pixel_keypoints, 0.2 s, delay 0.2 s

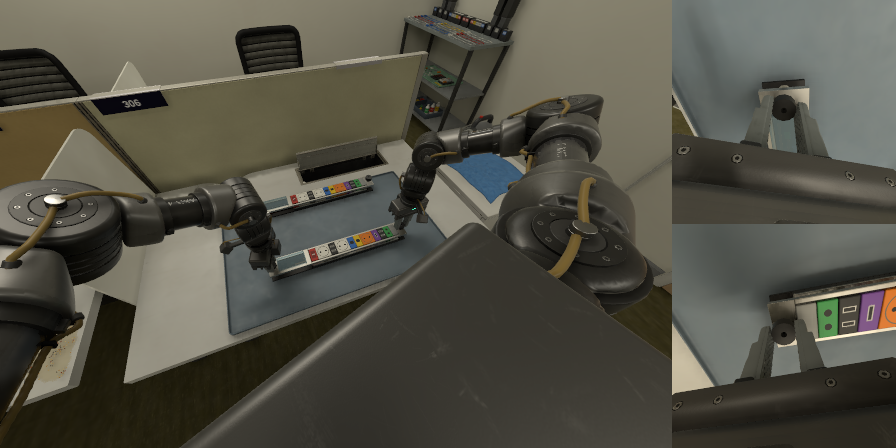R 227 0 779, 0 60 80, -92 31 -23, 25. L -198 122 685, 0 60 80, -4 -80 60, 25. Base. Head -36 53. Camera 686, 0 -60 -80

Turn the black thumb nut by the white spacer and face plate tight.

R573462496571494498556502494 L424526496436544503433571489 B500500500
